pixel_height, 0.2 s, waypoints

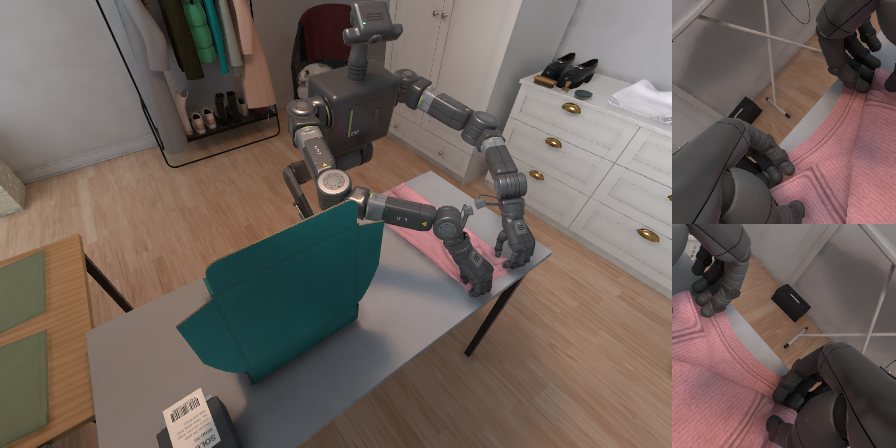R 368 765 523, 3 100 3, 79 -1 -61, 14, tips 16 34 123, 21 63 125, 4 64 125, -12 61 122, -27 63 109. L 489 764 605, -3 100 -2, -28 1 96, 25, tips 15 -26 124, 21 -66 125, 4 -67 125, -12 -67 122, -28 -69 109. Base. Camera 782, -1 71 71, 100 1 0

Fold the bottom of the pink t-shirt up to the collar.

R469283013500500500486t501518493i500490496m500494498r500499500l500499500 L502259014500500500492t500497500i500505500m500505500r500505500l500505500 B500500500
